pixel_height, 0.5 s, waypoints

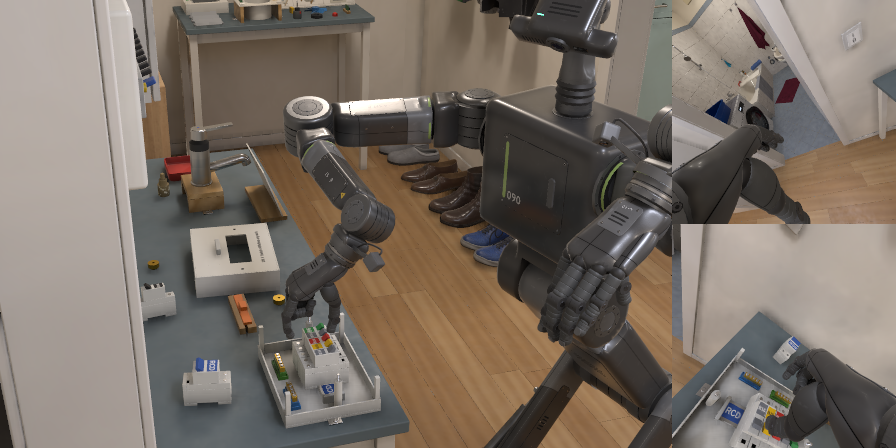R -40 863 1305, 0 100 0, -97 0 -25, 37, tips 15 11 124, 15 82 125, 6 43 72, -10 40 63, -22 40 56. L 289 544 864, 0 100 1, 85 0 52, 96, tips 15 12 123, 21 -106 124, 4 -106 125, -13 -107 122, -28 -104 102. Base. Camera 991, 0 45 89, 100 -1 0

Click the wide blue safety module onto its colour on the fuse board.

R213335131500518500502t500500500i500501500m500501503r500500503l500500502 L586310446 B500500500
